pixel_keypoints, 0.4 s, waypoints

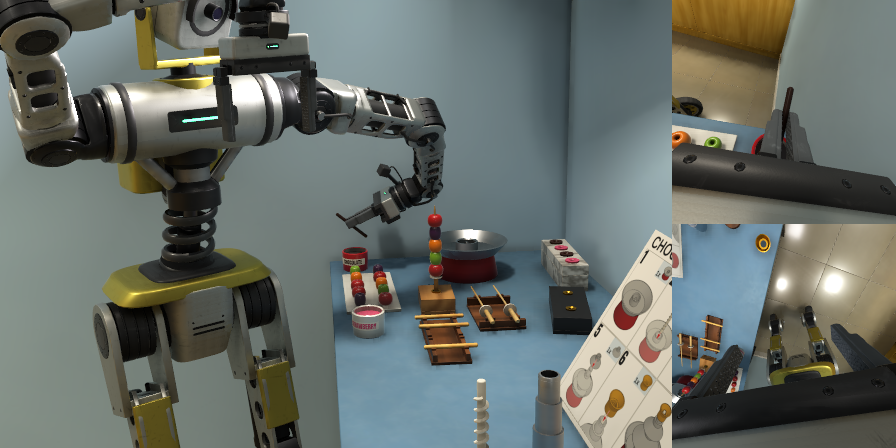R -89 -130 1043, 5 97 25, -85 17 -50, 110. L 37 -5 1886, -88 45 17, 2 -30 95, 7. Base. Camera 586, -5 -97 -25

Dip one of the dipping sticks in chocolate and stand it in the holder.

R427219500 L582425476550473491552484489 B500500500
